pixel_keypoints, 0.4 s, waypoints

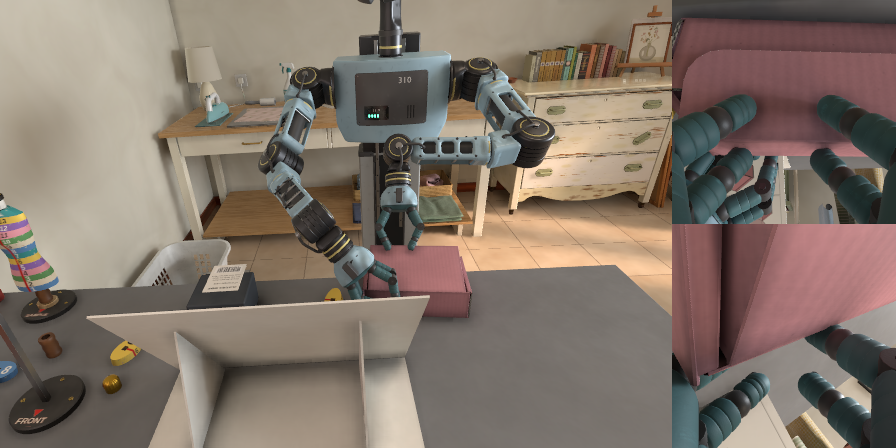R 103 158 786, 67 74 7, 74 -64 -21, 19, tips 19 -16 132, 19 18 132, -19 16 131, -19 -17 131. L 146 47 901, 0 99 -11, 99 -2 -12, 32, tips 18 26 131, 19 -23 130, -19 -27 132, -19 24 132. Base. Camera 1332, -6 -88 -47

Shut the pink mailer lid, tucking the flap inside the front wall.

R488533494521610483534594487t500500499i500500500m500500500r500501500 L562464452575537509549537510t500500500i500495502m500502499r500502499 B500500500
